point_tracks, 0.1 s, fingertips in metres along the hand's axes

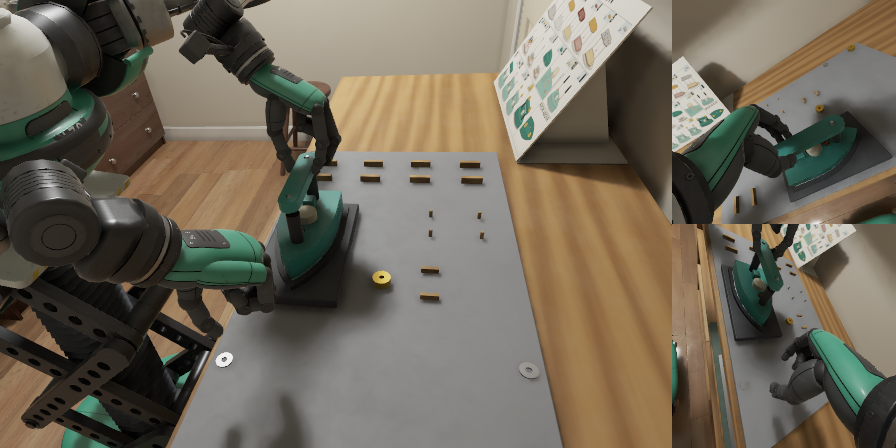R -103 95 472, 8 79 60, 79 -42 45, 25, tips 15 19 125, 15 75 126, 6 43 74, -10 40 66, -21 39 59. L -44 -87 629, 8 89 46, -98 -2 22, 22, tips 15 -27 125, 23 -64 126, 6 -64 125, -10 -43 56, -22 -42 51. Base. Camera 442, -9 -80 -60
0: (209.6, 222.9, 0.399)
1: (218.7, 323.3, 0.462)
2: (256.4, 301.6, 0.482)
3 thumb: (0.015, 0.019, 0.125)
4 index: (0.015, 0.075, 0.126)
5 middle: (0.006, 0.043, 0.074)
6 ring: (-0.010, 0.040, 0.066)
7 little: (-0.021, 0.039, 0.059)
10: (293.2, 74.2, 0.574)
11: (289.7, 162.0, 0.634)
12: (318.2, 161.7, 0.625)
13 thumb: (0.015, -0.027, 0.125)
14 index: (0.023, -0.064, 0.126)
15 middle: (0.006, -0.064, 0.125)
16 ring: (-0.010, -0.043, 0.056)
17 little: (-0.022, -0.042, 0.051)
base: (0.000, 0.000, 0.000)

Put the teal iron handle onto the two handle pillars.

4 index: (0.015, 0.074, 0.125)
5 middle: (0.006, 0.044, 0.074)
6 ring: (-0.010, 0.041, 0.065)
10: (294.1, 79.8, 0.579)
11: (295.4, 166.5, 0.637)
12: (313.9, 166.3, 0.631)
13 thumb: (0.017, -0.054, 0.116)
14 index: (0.021, -0.046, 0.120)
15 middle: (0.005, -0.053, 0.120)
16 ring: (-0.011, -0.043, 0.056)
17 little: (-0.021, -0.041, 0.051)
